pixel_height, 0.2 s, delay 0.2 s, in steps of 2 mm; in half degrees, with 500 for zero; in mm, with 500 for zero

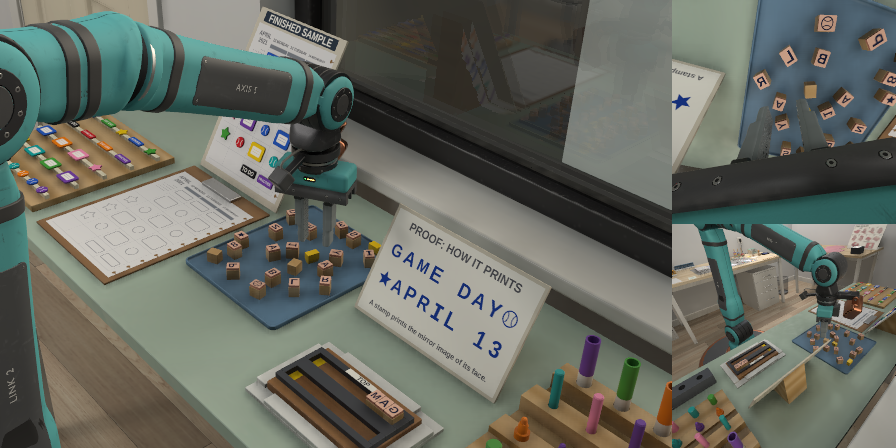R -19 709 1112, 0 100 -1, -94 0 34, 29. Camera 1536, 1 53 85, 100 -2 0

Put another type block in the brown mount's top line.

R310210402501542500500
